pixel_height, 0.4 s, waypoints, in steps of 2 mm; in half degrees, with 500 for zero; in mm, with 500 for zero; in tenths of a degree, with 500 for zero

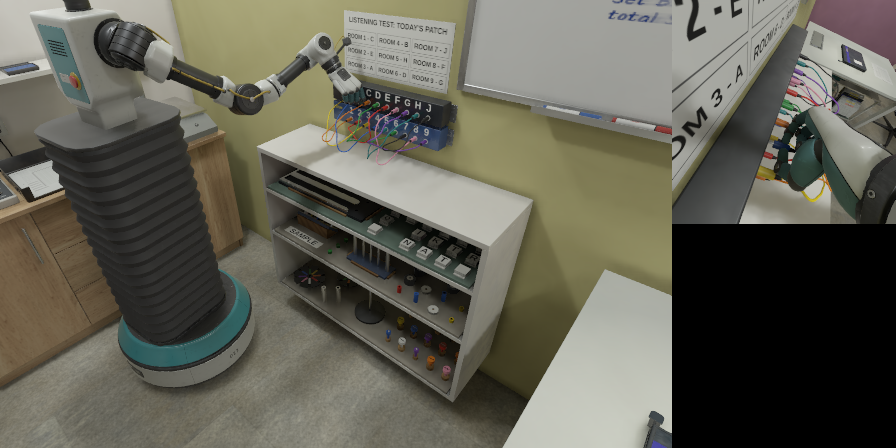R 51 514 1434, 15 95 26, 68 9 -72, 1, tips 18 35 106, 20 56 108, 6 45 62, -10 44 55, -22 42 50. Base. Camera 1549, -2 58 81, 100 3 0

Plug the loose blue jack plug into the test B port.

R354104517503501497500t501512494i501490494m500500499r500500501l501500500 B500500500
